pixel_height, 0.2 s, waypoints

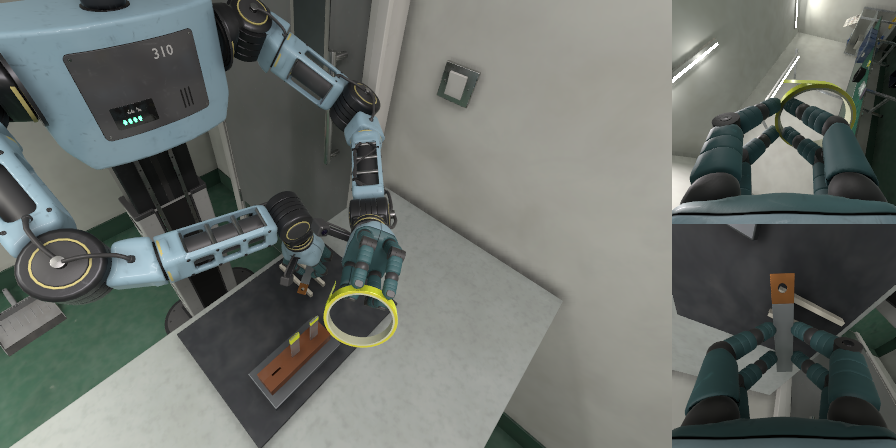R -21 627 425, 16 97 21, -95 9 31, 14, tips 19 -15 129, 19 15 129, -19 15 130, -19 -15 130. L 60 332 191, -12 -39 -91, -28 90 -35, 0, tips 19 7 130, 19 -10 130, -19 -12 132, -19 5 130. Base. Camera 730, 5 75 66, 100 -6 0

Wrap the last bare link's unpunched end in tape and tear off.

R308265122515472482486t500518492i500471484m500471484r500529484 L368281409498509549499t502481490i498533475m498531481r498471479
